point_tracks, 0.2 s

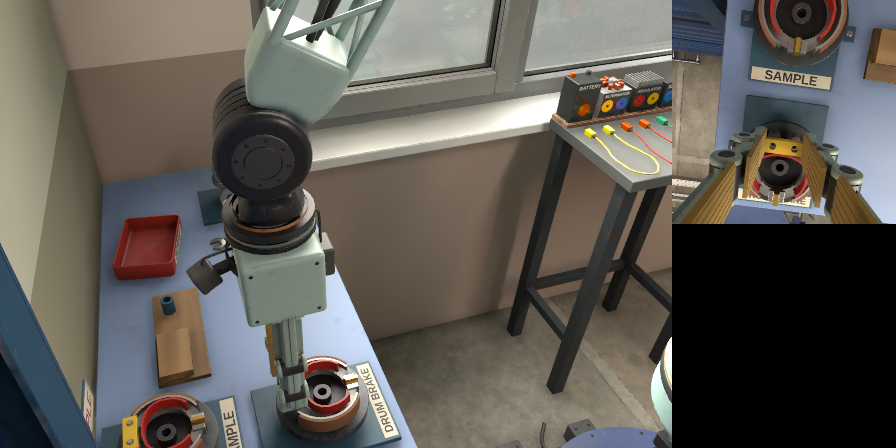R -60 189 716, 2 78 62, -29 -59 75, 43. Camera 694, -1 -79 -62
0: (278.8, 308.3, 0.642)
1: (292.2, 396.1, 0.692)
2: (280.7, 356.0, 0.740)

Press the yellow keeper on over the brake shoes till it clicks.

0: (279.2, 312.0, 0.645)
1: (291.5, 395.9, 0.700)
2: (281.9, 361.8, 0.740)
